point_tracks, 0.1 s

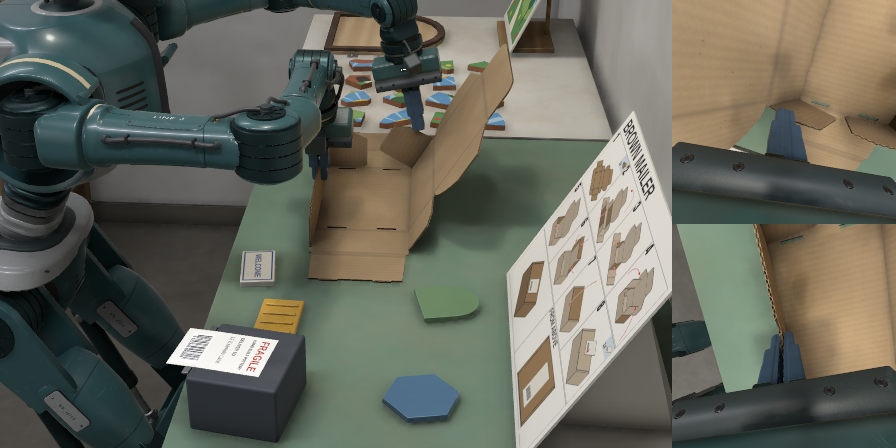R -26 -87 1768, 4 68 73, 100 3 -8, 3. L 140 -174 1853, 22 87 44, -97 15 18, 0. Base. Camera 814, -1 -88 -47
0: (315.3, 114.4, 1.681)
1: (312.2, 169.8, 1.769)
2: (326.0, 170.2, 1.767)
10: (403.4, 55.6, 1.800)
11: (411.1, 122.4, 1.855)
12: (422.7, 120.4, 1.851)
base: (0.000, 0.000, 0.000)

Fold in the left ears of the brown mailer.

0: (316.4, 120.8, 1.688)
1: (313.9, 176.1, 1.775)
2: (326.1, 176.4, 1.774)
10: (393.0, 59.3, 1.805)
11: (397.0, 126.6, 1.861)
12: (417.7, 122.9, 1.854)
